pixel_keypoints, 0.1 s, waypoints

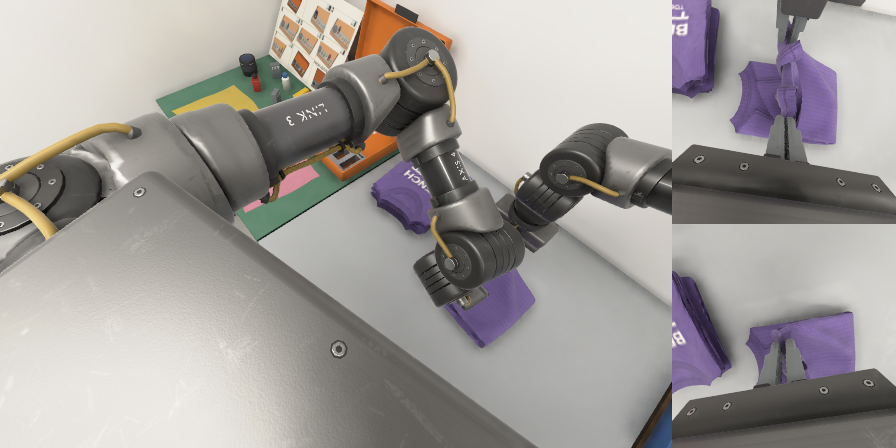R 375 37 665, 14 42 90, 63 66 -40, 7. L 266 113 620, 49 17 85, 51 74 -44, 2. Base. Camera 715, 0 -52 -86

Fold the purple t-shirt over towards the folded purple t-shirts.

R688489497661519496669528501 L617578498630588496620571501 B501500523
